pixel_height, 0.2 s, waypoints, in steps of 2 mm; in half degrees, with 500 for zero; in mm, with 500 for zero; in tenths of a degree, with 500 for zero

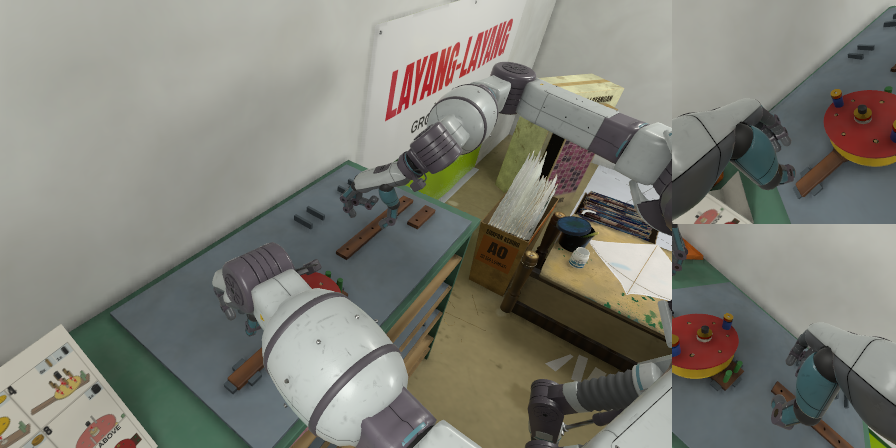R 122 639 822, -1 100 0, -90 -1 43, 38, tips 22 18 143, 22 98 145, 9 54 93. L -134 675 532, 1 100 -1, 64 -1 -77, 34, tips 21 -31 153, 34 -85 154, 9 -86 154. Base. Camera 1677, 4 63 78, 100 -7 0

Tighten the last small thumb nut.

R369216515500501500501t499500500i501499499m500500500 L242318501500500500499t500500500m500500500 B500500500
